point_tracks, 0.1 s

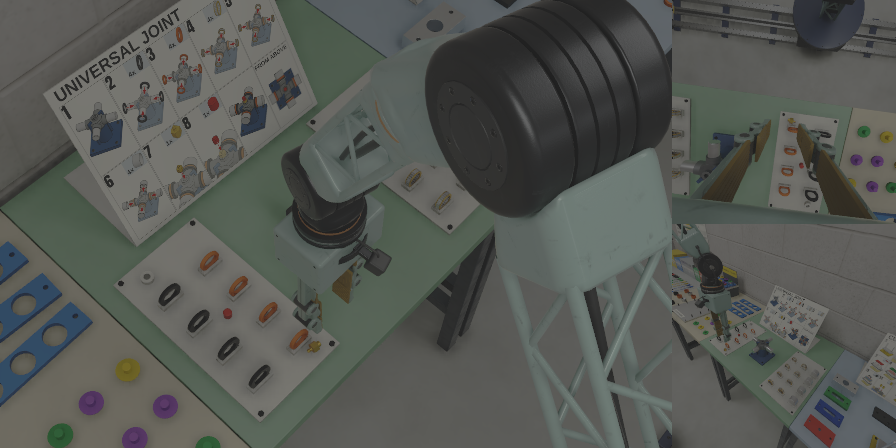R -12 112 1349, -2 50 86, -68 63 -38, 53. Base. Camera 1359, 3 -51 -86
0: (327.4, 262.2, 1.246)
1: (343.8, 284.9, 1.363)
2: (308.9, 318.7, 1.336)
base: (0.000, 0.000, 0.000)

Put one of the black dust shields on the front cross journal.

0: (293.9, 294.0, 1.247)
1: (311.8, 315.0, 1.364)
2: (276.2, 349.1, 1.335)
